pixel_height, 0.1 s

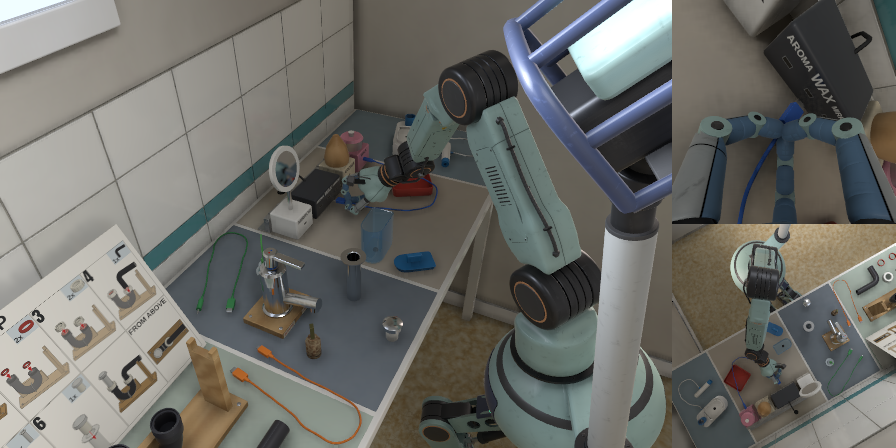R 3 821 1135, -64 70 32, 17 -27 95, 0, tips 0 -9 133, 4 3 131, -8 6 133. Base. Camera 855, -2 62 78, 100 3 0

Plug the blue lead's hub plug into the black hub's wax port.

R346200033500500501499t500511492i489493491m513491489 B500500500
